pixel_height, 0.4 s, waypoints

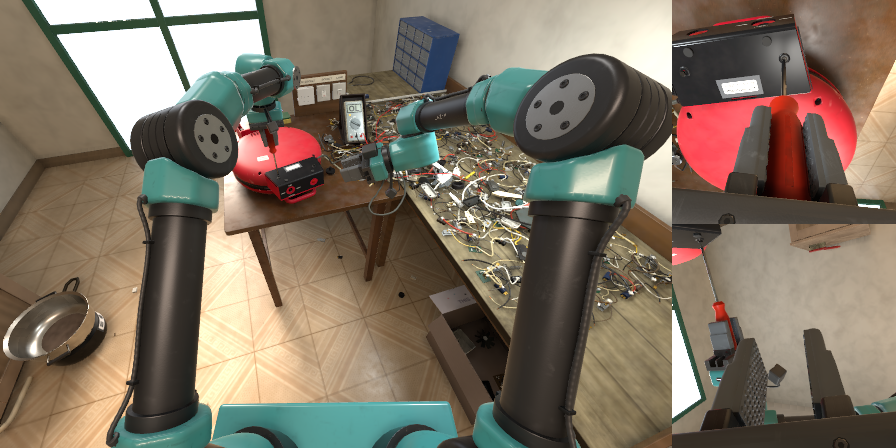R 29 458 595, -92 38 7, -8 0 -100, 29. L -198 459 745, 1 100 2, -98 2 -20, 21. Camera 739, 0 75 66, 100 0 0

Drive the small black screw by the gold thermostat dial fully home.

R346170280500500500499 L270143264500569501479
